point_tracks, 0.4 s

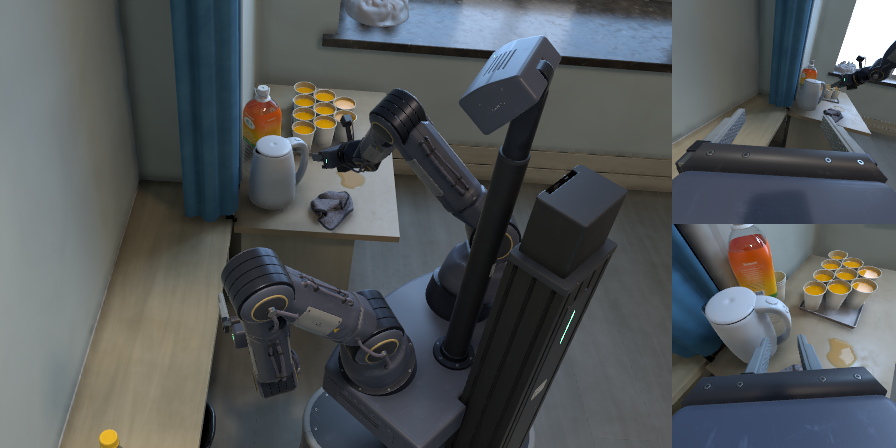R -35 -188 2022, -53 -7 85, 82 -32 48, 38. L -177 147 1550, -29 -61 74, 96 -16 24, 110. Camera 1403, 9 -74 -67
0: (346.1, 153.2, 1.920)
1: (313.3, 156.5, 2.008)
2: (331.0, 150.5, 2.036)
10: (262.1, 335.4, 1.461)
11: (280.2, 288.0, 1.565)
12: (218.5, 299.6, 1.534)

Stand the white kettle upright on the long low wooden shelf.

0: (342.6, 154.3, 1.926)
1: (311.7, 157.3, 2.018)
2: (330.0, 151.7, 2.043)
10: (262.1, 335.5, 1.461)
11: (280.2, 288.1, 1.566)
12: (218.5, 299.6, 1.534)
